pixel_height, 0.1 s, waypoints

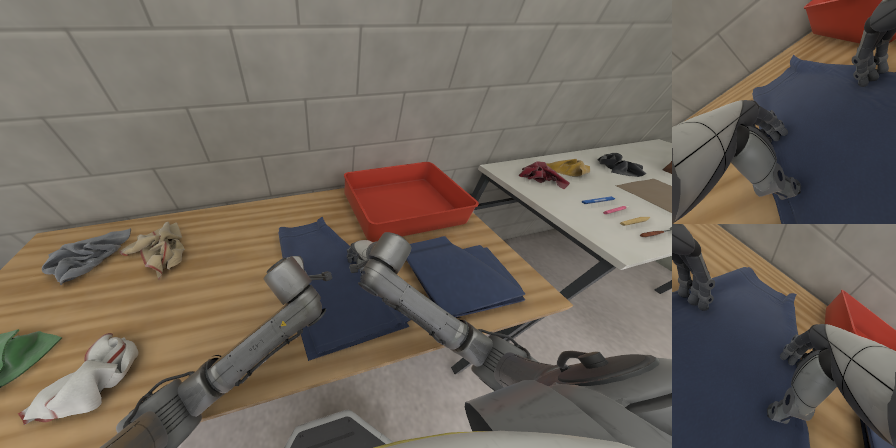R 68 610 433, -7 100 -2, -28 0 96, 72, tips 11 7 134, 25 95 136, 7 95 135, -11 96 131. L -106 610 379, 7 100 3, 29 1 -96, 72, tips 11 -7 134, 25 -95 135, 6 -95 136, -11 -96 132. Base. Head -14 43. Camera 631, 0 69 73, 100 0 0

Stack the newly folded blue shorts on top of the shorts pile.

R356269017500500500500i500500500m500501500r500500500 L301283017500501500501t500501500i500500500m500500500r500500499 B500500500
